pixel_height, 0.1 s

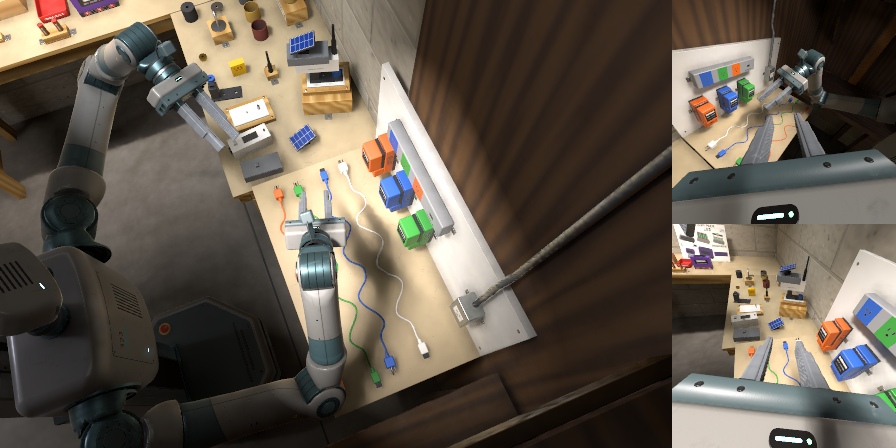R -85 1018 457, -7 54 84, 100 3 6, 42. L -271 879 539, 65 47 -60, -49 -35 -80, 39. Base. Camera 1278, -3 93 36, 100 3 0

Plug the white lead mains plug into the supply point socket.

R324187213496495498500 L225138398
